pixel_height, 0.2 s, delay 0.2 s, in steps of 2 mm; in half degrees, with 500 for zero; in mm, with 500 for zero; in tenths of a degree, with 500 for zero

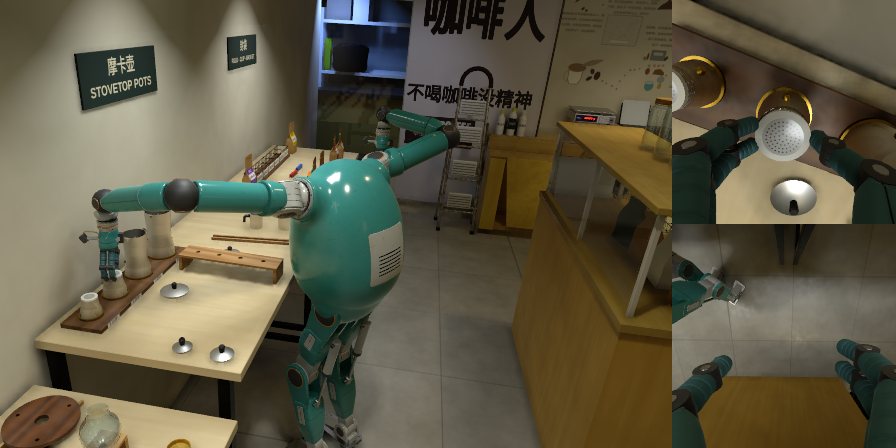R 226 626 2126, 1 100 -1, 11 0 99, 100, tips 0 -60 145, 12 58 146, -12 58 147. L -657 789 1397, -1 100 -3, -15 2 99, 47, tips 0 32 145, 12 -31 147, -12 -32 147. Base. Camera 1734, 2 39 92, 100 -5 0

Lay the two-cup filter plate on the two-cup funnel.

R379167554500500500501t500499500i500500500m500500500 L112271473500500500505t500503500i500497500m500497500
